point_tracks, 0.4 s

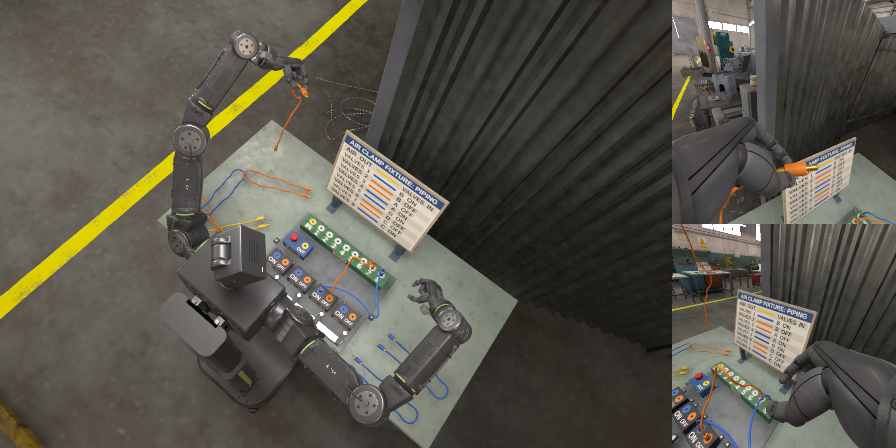R 229 199 1279, -61 11 79, 39 -82 42, 14, tips 12 21 104, 13 58 105, 6 36 63, -9 34 55, -18 33 50. L -96 -393 1246, 40 79 47, -74 58 -35, 2, tips 8 -28 104, 13 -48 105, 5 -38 52, -9 -36 47, -19 -35 42. Base. Camera 1652, 10 -42 -90
0: (444.5, 290.1, 1.185)
1: (410.2, 294.7, 1.272)
2: (413.8, 284.8, 1.286)
3: (0.012, 0.021, 0.104)
4: (0.013, 0.058, 0.105)
5: (0.006, 0.036, 0.063)
6: (-0.009, 0.034, 0.055)
7: (-0.018, 0.033, 0.050)
10: (282.9, 47.0, 1.190)
11: (299.0, 89.3, 1.242)
12: (304.9, 85.6, 1.250)
13: (0.008, -0.028, 0.104)
14: (0.013, -0.048, 0.105)
15: (0.005, -0.038, 0.052)
16: (-0.009, -0.036, 0.047)
17: (-0.019, -0.035, 0.042)
base: (0.000, 0.000, 0.000)

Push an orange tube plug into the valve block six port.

0: (444.8, 290.4, 1.185)
1: (410.5, 295.0, 1.272)
2: (414.1, 285.1, 1.286)
4: (0.013, 0.059, 0.105)
7: (-0.018, 0.033, 0.049)
10: (283.2, 47.2, 1.190)
11: (299.6, 89.3, 1.242)
12: (305.0, 86.0, 1.249)
13: (0.017, -0.057, 0.092)
14: (0.019, -0.022, 0.091)
17: (-0.018, -0.035, 0.042)
